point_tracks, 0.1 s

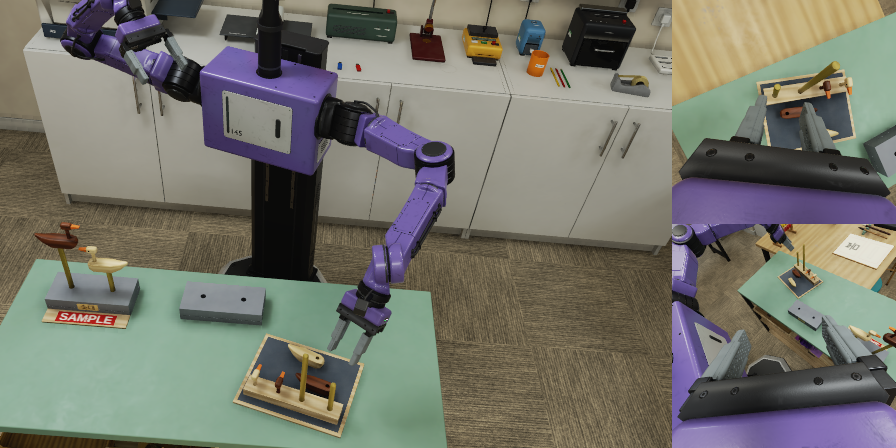R -396 -352 1419, 52 85 2, -70 45 -56, 94. L 17 264 1281, -41 88 22, -80 -47 37, 44. Base. Camera 2015, 9 -73 -67
0: (134.2, 24.1, 1.416)
1: (182.9, 61.6, 1.450)
2: (140.2, 77.0, 1.387)
10: (368.0, 300.9, 1.254)
11: (331.0, 342.2, 1.293)
12: (356.0, 359.1, 1.269)
base: (0.000, 0.000, 0.000)

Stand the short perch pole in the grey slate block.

0: (134.1, 24.1, 1.416)
1: (182.9, 61.5, 1.451)
2: (140.3, 76.9, 1.387)
10: (361.1, 318.2, 1.259)
11: (326.3, 360.0, 1.298)
12: (351.9, 376.1, 1.275)
